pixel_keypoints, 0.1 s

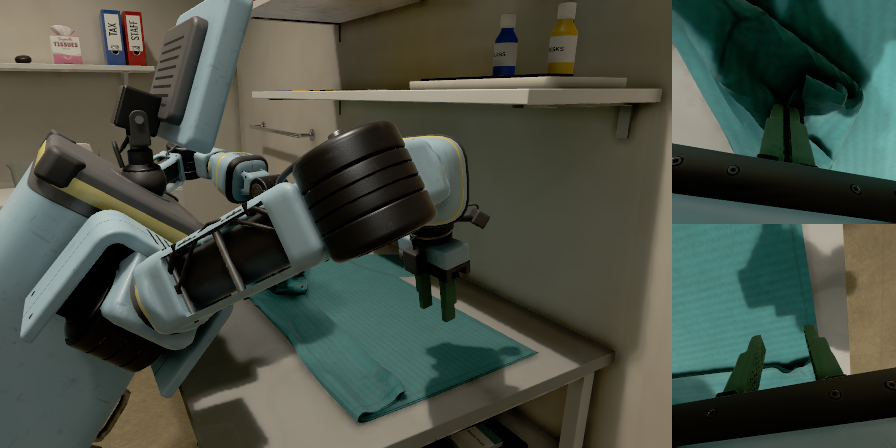R 162 133 753, 15 92 36, 51 24 -83, 42. L -148 125 1117, 1 96 27, 100 -3 5, 4. Base. Camera 1236, 0 -96 -27

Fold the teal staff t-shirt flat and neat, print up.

R593519500 L437495502446567499433567502
